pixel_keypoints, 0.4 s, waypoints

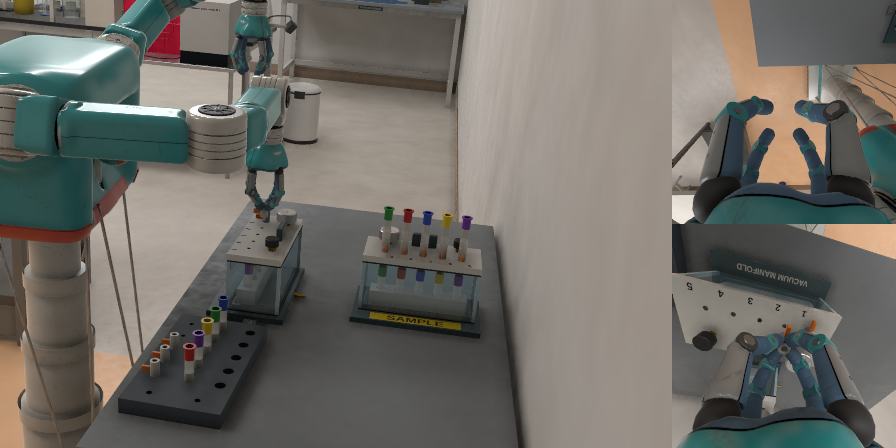R -139 -39 1651, -7 93 35, 63 -23 74, 8, tips 0 -10 122, 10 0 122, 0 11 122, -11 0 122. L -197 -361 1990, -9 93 35, 59 33 -74, 36, tips 0 25 123, 25 0 123, 0 -25 123, -25 0 123. Base. Camera 1555, 8 -93 -36

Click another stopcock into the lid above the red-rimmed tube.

R429382500424473502430469499t500519487i472500478m500473481r527500480 L418190500420271501410265499t500500500i500500500m500500500r500500500 B500500500
